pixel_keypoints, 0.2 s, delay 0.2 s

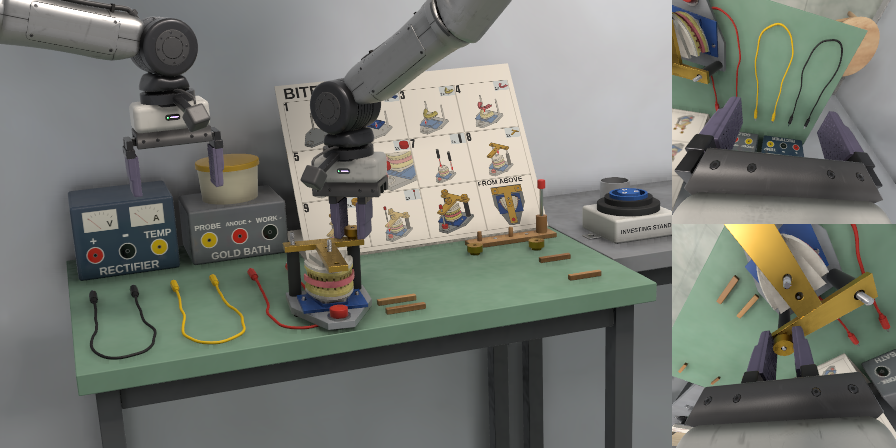R 23 5 1445, 6 96 26, -95 -2 30, 23. L -207 -57 1344, 6 96 26, -95 14 -27, 94. Base. Camera 1337, -6 -96 -26

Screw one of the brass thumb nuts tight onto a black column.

R511378499527508490504498510 L331296500 B500500500
